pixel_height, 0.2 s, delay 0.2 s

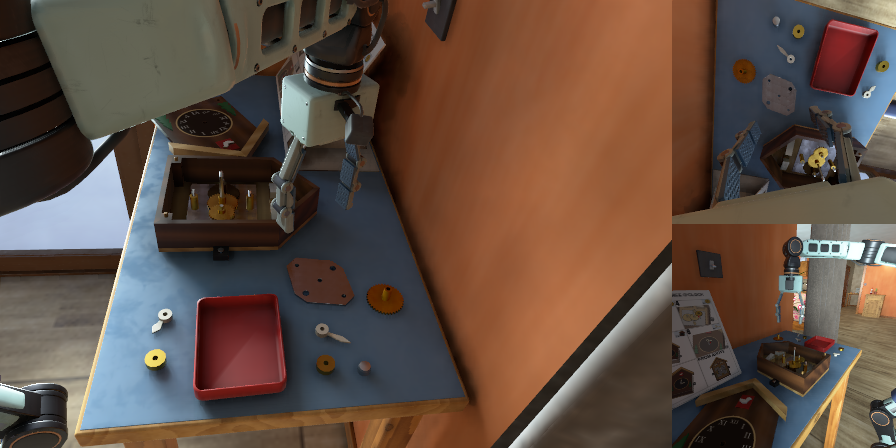R 25 398 483, 1 100 0, -80 0 -60, 87. Camera 540, 9 66 75, 99 -13 0

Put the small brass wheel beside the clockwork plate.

R264174150500528500463
